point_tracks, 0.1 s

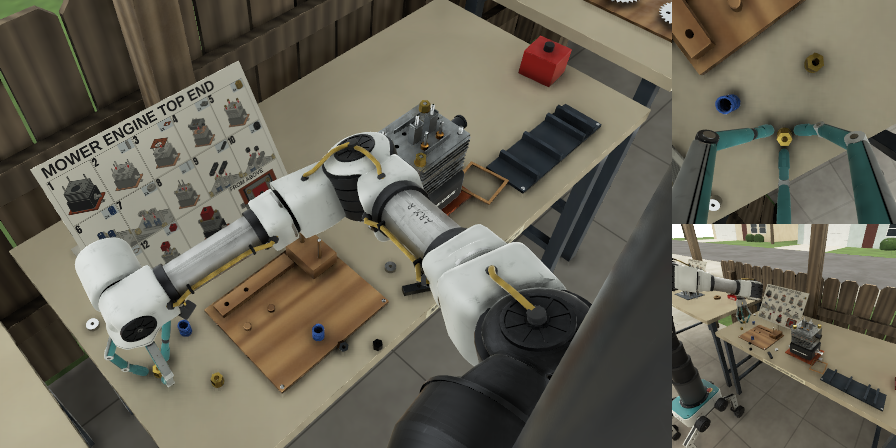R -304 246 1091, 0 62 79, -33 74 -58, 32, tips 0 -22 200, 19 11 200, -19 11 199. Base. Camera 1024, 0 -62 -79
0: (140.1, 333.3, 0.997)
1: (164.1, 354.2, 1.106)
2: (149.2, 380.5, 1.076)
3: (0.000, -0.022, 0.200)
4: (0.019, 0.011, 0.200)
5: (-0.019, 0.011, 0.199)
base: (0.000, 0.000, 0.000)

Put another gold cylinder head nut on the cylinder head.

0: (140.1, 333.8, 0.998)
1: (163.0, 356.8, 1.105)
2: (150.5, 379.0, 1.079)
3: (0.000, -0.021, 0.200)
4: (0.017, 0.010, 0.200)
5: (-0.018, 0.010, 0.199)
